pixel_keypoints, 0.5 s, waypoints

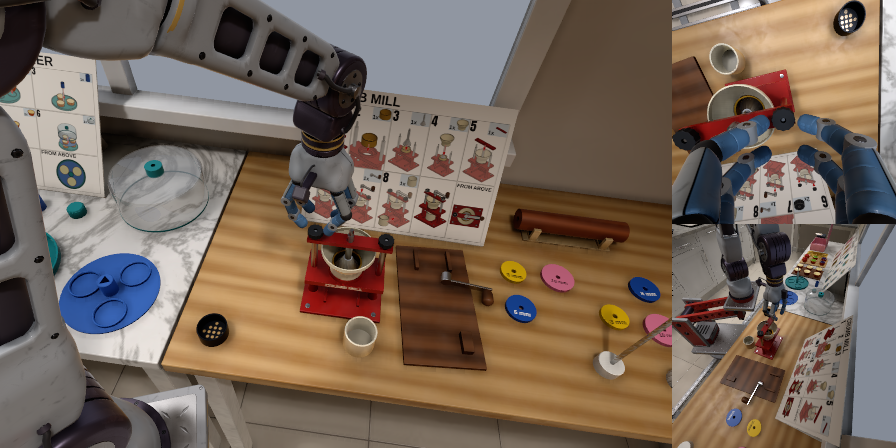R -28 -12 683, -6 66 75, -95 -27 16, 28, tips 19 -22 147, 18 22 146, -18 22 147, -18 -22 146. Base. Camera 708, 7 -66 -75

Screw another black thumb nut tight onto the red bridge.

R473415509482487528462505487i500500500m500499500r500500500 B500500500
